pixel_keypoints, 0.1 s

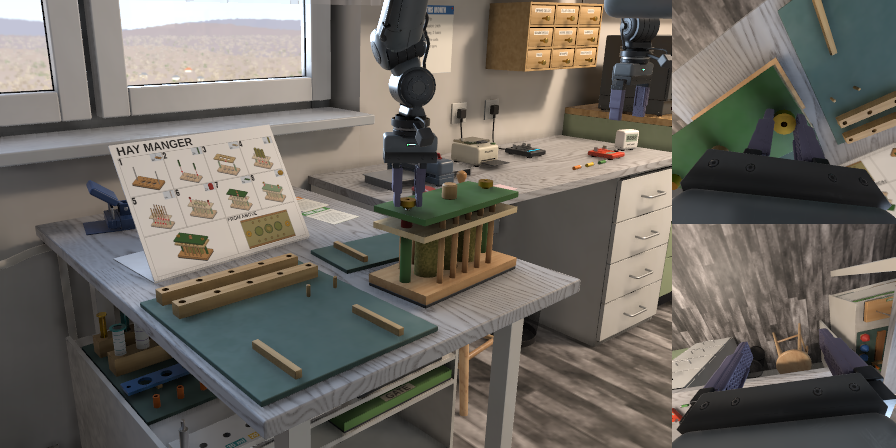R 728 -276 1564, 0 95 30, -81 18 -55, 94. L 135 -47 1175, 0 95 30, -100 -1 1, 29. Base. Camera 1253, 0 -95 -30

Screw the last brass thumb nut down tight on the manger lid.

R795260500 L573367500560460505580463495 B500500500
